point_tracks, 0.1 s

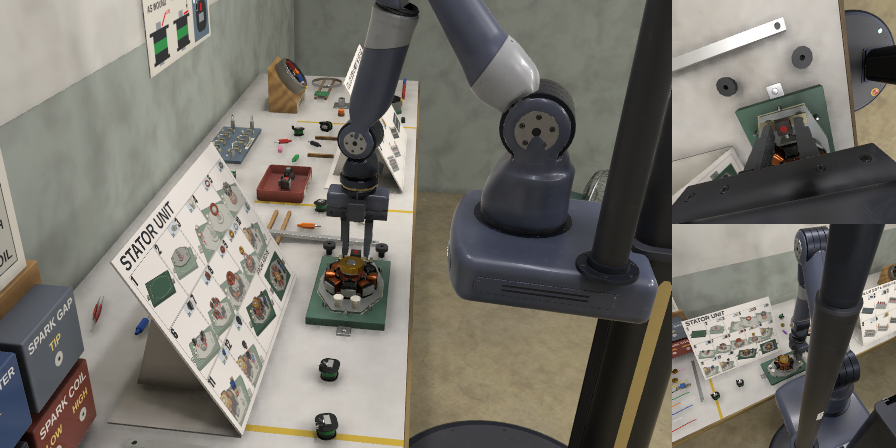R 38 46 1282, -2 89 45, 99 8 -10, 29. Base. Camera 1483, 2 -89 -46
0: (357.6, 189.3, 1.227)
1: (342.4, 246.0, 1.284)
2: (368.0, 248.1, 1.279)
base: (0.000, 0.000, 0.000)

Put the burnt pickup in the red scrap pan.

0: (357.7, 189.4, 1.228)
1: (345.6, 246.3, 1.284)
2: (364.9, 247.9, 1.280)
